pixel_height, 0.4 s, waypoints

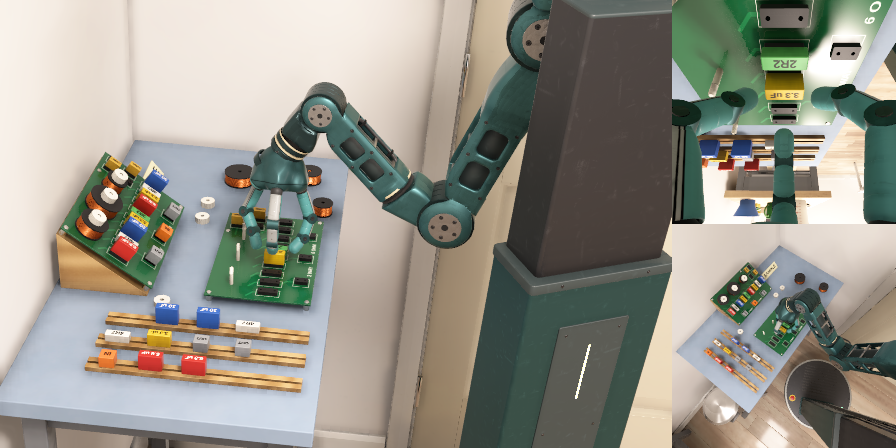R -38 888 1383, -3 93 -37, 83 -18 -53, 44, tips 0 -34 152, 30 17 152, -19 11 149. Base. Camera 949, 4 52 85, 100 -7 0

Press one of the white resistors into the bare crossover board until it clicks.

R266251081498500500505t500501500i498499500m490506504
